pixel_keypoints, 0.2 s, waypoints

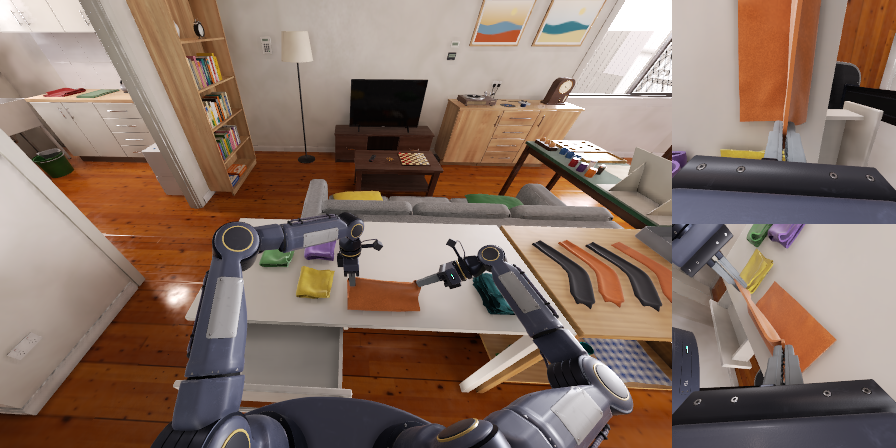R 290 200 765, -79 43 43, 45 -6 89, 2. L 57 198 773, 8 87 49, -5 50 -87, 3. Base. Camera 1596, 0 -75 -66

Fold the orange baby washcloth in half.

R616566514582584524583583511 L514541525515588511515577523 B500500500
